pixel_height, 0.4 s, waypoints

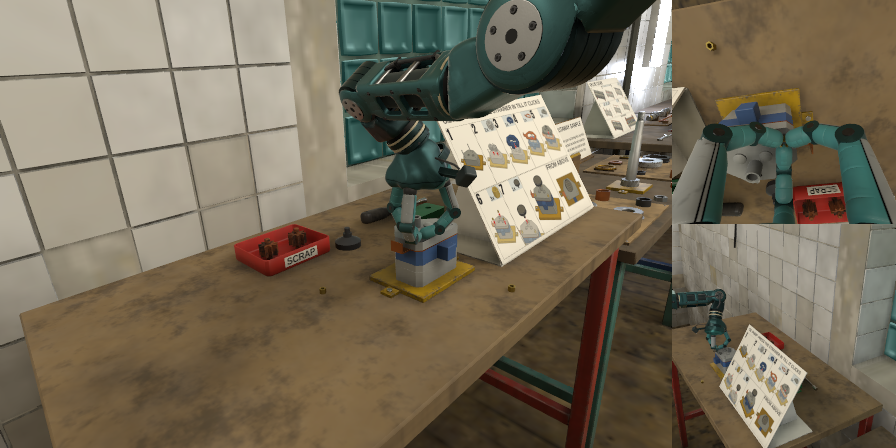R 112 256 608, -1 100 1, -100 -1 -6, 5, tips 0 -11 135, 10 6 135, -10 6 135. Base. Camera 346, -3 34 94, 100 8 0

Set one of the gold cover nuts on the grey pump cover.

R416239089499520500502t500499500i501500500m499501500 B500500501
